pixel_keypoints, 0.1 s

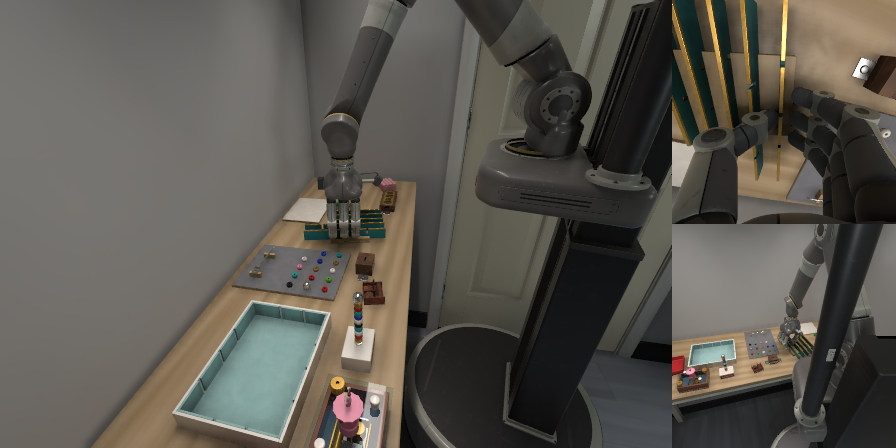R 23 13 895, 4 88 47, -2 47 -88, 13, tips 0 -19 176, 30 17 178, 0 17 178, -30 17 178. Camera 485, -5 -88 -48

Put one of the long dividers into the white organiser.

R506445500507500504507511496t500500500i500500500m500500500r500500500
